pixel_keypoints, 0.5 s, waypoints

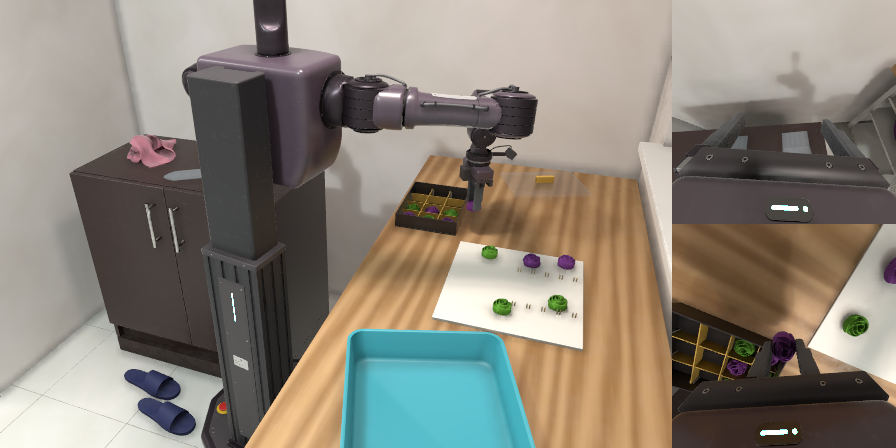R 387 -59 1572, 2 88 48, 15 47 -87, 33. L -163 -398 1932, 24 23 94, 88 35 -31, 110. Base. Camera 809, -2 -88 -48

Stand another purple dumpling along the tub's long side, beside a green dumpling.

R623387573618438568622448574 L440303500 B500500500
